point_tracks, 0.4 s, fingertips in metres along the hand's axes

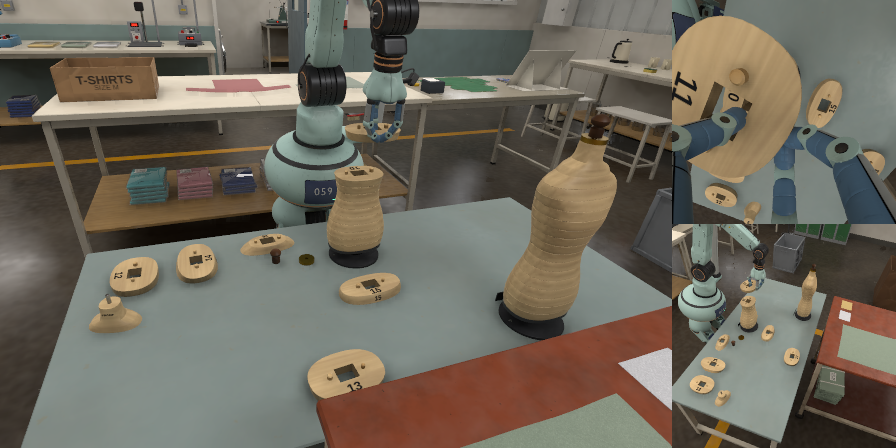R 99 -202 931, -5 80 59, 18 59 -78, 20, tips 0 -42 146, 5 3 145, -5 3 145. Base. Camera 635, 3 -87 -49
0: (384.6, 82.2, 0.859)
1: (375.7, 131.3, 0.947)
2: (380.4, 138.8, 0.915)
3 thumb: (0.000, -0.042, 0.146)
4 index: (0.005, 0.003, 0.145)
5 middle: (-0.005, 0.003, 0.145)
base: (0.000, 0.000, 0.000)

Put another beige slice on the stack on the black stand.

0: (373.9, 110.4, 0.884)
1: (363.9, 155.6, 0.971)
2: (370.9, 164.4, 0.937)
3 thumb: (0.000, -0.019, 0.140)
4 index: (-0.019, -0.010, 0.126)
5 middle: (0.019, -0.011, 0.126)
